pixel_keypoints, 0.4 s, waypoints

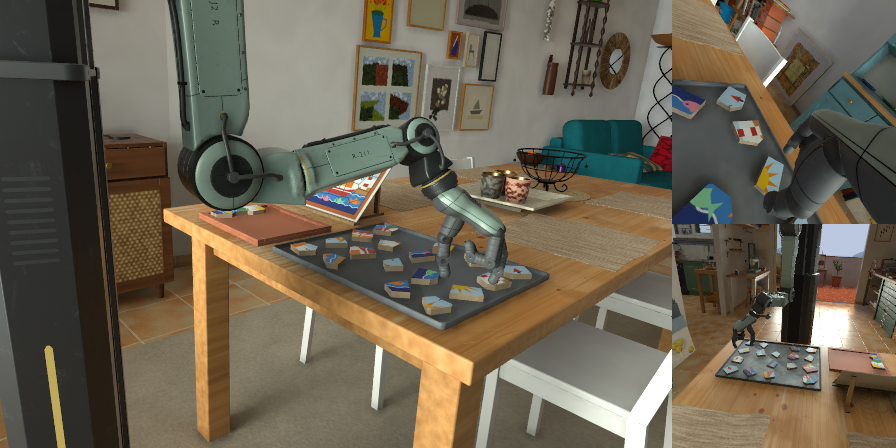R 245 89 902, -5 96 28, 97 12 -23, 43, tips 19 14 149, 19 99 150, 8 52 90, -13 49 80. Base. Camera 371, 5 -96 -27

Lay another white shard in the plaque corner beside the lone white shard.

R638493510615583508647589509t500500500i500500500m501500500r500500500 B500500500
